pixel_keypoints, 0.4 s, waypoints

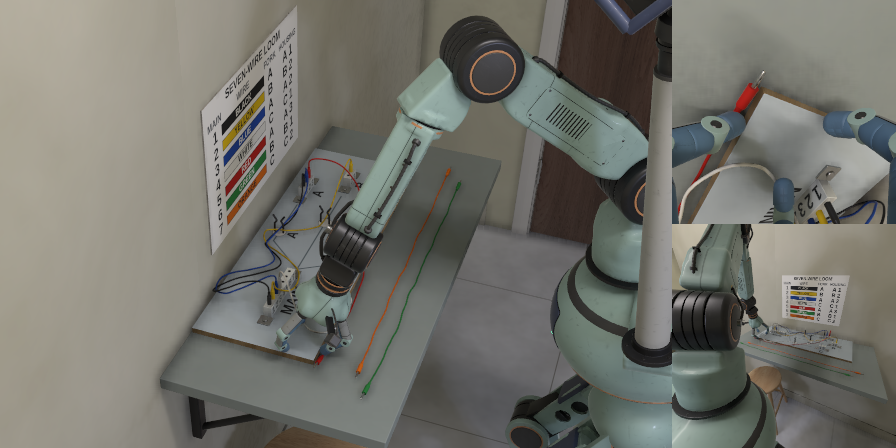R -56 197 1757, -33 67 67, -88 -47 3, 66, tips 0 -41 143, 36 21 143, -36 20 143. Base. Camera 1254, 2 -79 -61

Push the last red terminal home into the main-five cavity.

R489606501490688501444650501t500499500i500500500m500500500 B500500500
